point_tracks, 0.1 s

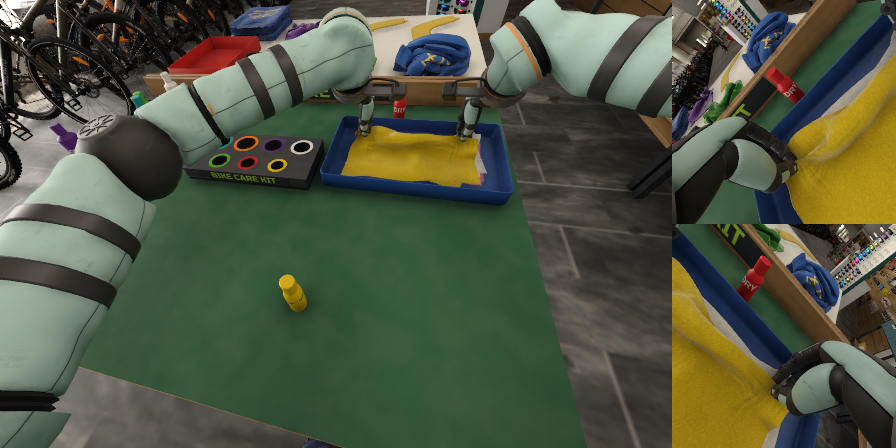R 245 -164 495, 7 65 76, 22 -75 62, 0, tips 15 42 101, 20 54 105, 3 51 104. L 58 -187 533, 7 65 76, -22 75 -62, 0, tips 15 -42 101, 18 -51 106, 3 -55 104. Base. Camera 358, -9 -61 -79
0: (487.5, 67.8, 0.404)
1: (464.1, 140.1, 0.488)
2: (463.2, 134.4, 0.501)
3: (0.015, 0.042, 0.101)
4: (0.020, 0.054, 0.105)
5: (0.003, 0.051, 0.104)
10: (363.7, 67.8, 0.442)
11: (362.4, 134.8, 0.527)
12: (363.9, 129.6, 0.539)
13: (0.015, -0.042, 0.101)
14: (0.018, -0.051, 0.106)
15: (0.003, -0.055, 0.104)
base: (0.000, 0.000, 0.000)

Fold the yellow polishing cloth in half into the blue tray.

0: (491.5, 62.2, 0.387)
1: (466.8, 137.5, 0.473)
2: (465.8, 131.5, 0.485)
3: (0.017, 0.061, 0.089)
4: (0.017, 0.036, 0.098)
5: (0.003, 0.042, 0.100)
10: (362.7, 64.4, 0.427)
11: (361.4, 133.5, 0.513)
12: (363.0, 128.1, 0.525)
13: (0.017, -0.065, 0.086)
14: (0.016, -0.025, 0.093)
15: (0.004, -0.046, 0.101)
